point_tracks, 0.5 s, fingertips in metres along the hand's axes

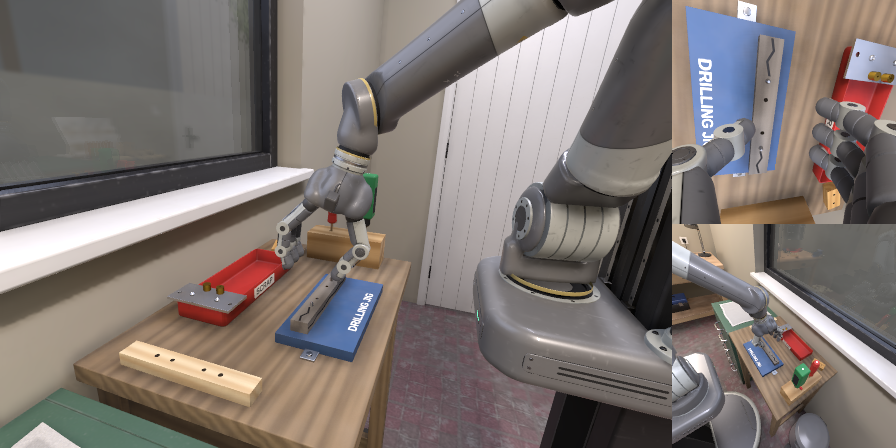R -35 67 621, -32 90 30, -93 -36 11, 63, tips 0 -44 176, 30 42 178, 0 42 178, -30 42 178. Camera 1200, 5 -95 -29
0: (336.5, 198.7, 0.585)
1: (336.7, 268.4, 0.616)
2: (294.5, 251.2, 0.626)
3 thumb: (0.000, -0.044, 0.176)
4 index: (0.030, 0.042, 0.178)
5 middle: (0.000, 0.042, 0.178)
6 ring: (-0.030, 0.042, 0.178)

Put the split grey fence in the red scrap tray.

0: (344.3, 198.9, 0.585)
1: (343.5, 269.0, 0.614)
2: (302.4, 249.9, 0.631)
3 thumb: (0.000, -0.045, 0.176)
5 middle: (0.000, 0.043, 0.178)
6 ring: (-0.030, 0.043, 0.178)
